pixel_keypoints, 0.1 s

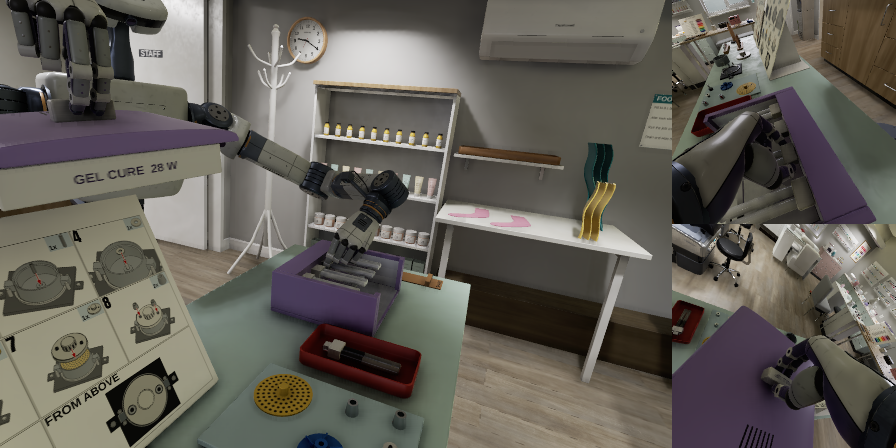R -274 -134 410, -9 96 27, 70 26 -67, 12, tips 15 31 124, 24 58 125, 5 59 125, -10 43 56, -22 42 51. L -13 88 875, -47 80 37, 35 -22 91, 14, tips 14 -27 124, 15 -67 125, 7 -45 63, -10 -43 56, -22 -42 51. Base. Camera 1199, 9 -96 -27

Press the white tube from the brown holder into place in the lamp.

R238135500247313491251314510t504528489i497484493m500490496r500500500l500500500 L515496505491556498488559513t505467487i507533486m500500500r500500500l500500500 B500500500
